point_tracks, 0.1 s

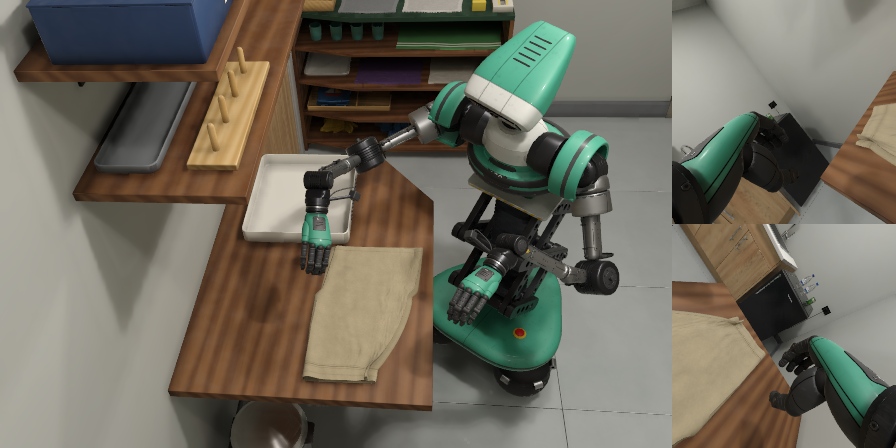R -51 106 1775, -20 83 52, 18 56 -81, 40, tips 15 19 124, 21 74 125, 4 74 125, -12 75 122, -28 77 109. L 299 222 1644, -34 89 29, 57 -4 82, 40, tips 15 -19 124, 21 -74 125, 4 -74 126, -12 -75 121, -27 -77 109. Base. Camera 1552, -7 -70 -71
0: (324.3, 225.8, 1.713)
1: (313.9, 256.5, 1.800)
2: (317.4, 270.3, 1.751)
3: (0.015, 0.019, 0.124)
4: (0.021, 0.074, 0.125)
5: (0.004, 0.074, 0.125)
6: (-0.012, 0.075, 0.122)
7: (-0.028, 0.077, 0.109)
10: (476.9, 270.8, 1.610)
11: (462.1, 311.8, 1.669)
12: (451.9, 315.6, 1.620)
13: (0.015, -0.019, 0.124)
14: (0.021, -0.074, 0.125)
15: (0.004, -0.074, 0.126)
16: (-0.012, -0.075, 0.121)
17: (-0.027, -0.077, 0.109)
base: (0.000, 0.000, 0.000)

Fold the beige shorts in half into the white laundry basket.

0: (317.0, 233.7, 1.727)
1: (318.1, 261.3, 1.824)
2: (318.4, 276.2, 1.777)
3: (0.015, 0.018, 0.124)
6: (-0.013, 0.075, 0.122)
10: (476.9, 270.7, 1.610)
11: (462.1, 311.7, 1.669)
12: (451.8, 315.4, 1.620)
14: (0.021, -0.075, 0.125)
